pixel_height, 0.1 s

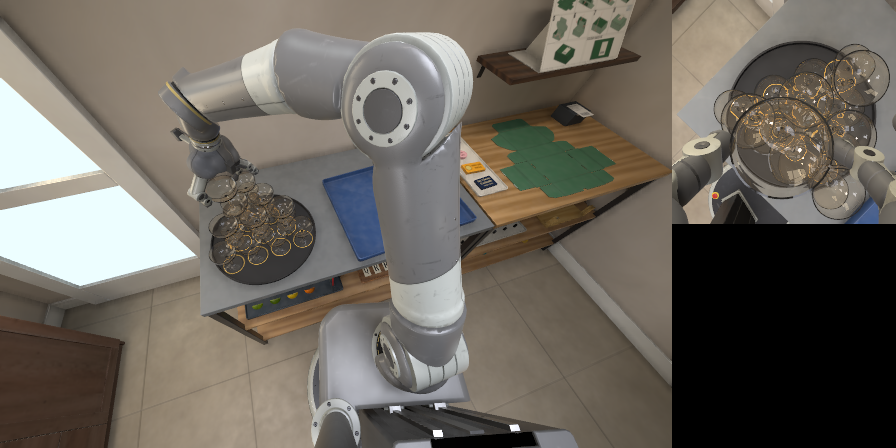R -321 511 460, -23 96 13, 50 0 87, 84, tips 0 -57 176, 30 100 173, 0 51 178, -30 102 173. Camera 858, 0 84 55, 100 0 0

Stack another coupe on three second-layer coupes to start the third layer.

R221186347500500500485t500505500i500500500m500493499r500500500
